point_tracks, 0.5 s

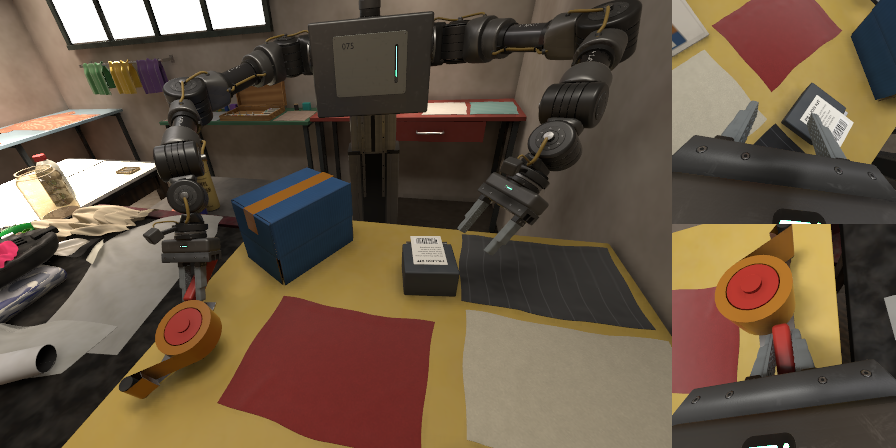R -302 152 668, 5 100 1, -98 4 21, 22. L 282 26 625, -54 79 29, -31 -51 80, 70. Base. Camera 1366, -8 -84 -54
0: (190.0, 238.1, 0.666)
1: (201.7, 294.4, 0.664)
2: (184.3, 294.3, 0.672)
10: (519.2, 186.1, 0.590)
11: (462.2, 224.4, 0.660)
12: (492.7, 248.8, 0.589)
base: (0.000, 0.000, 0.000)

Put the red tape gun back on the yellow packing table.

0: (195.0, 264.1, 0.686)
1: (193.8, 321.3, 0.663)
2: (185.0, 320.9, 0.667)
10: (519.2, 185.8, 0.590)
11: (462.2, 224.2, 0.661)
12: (492.7, 248.4, 0.589)
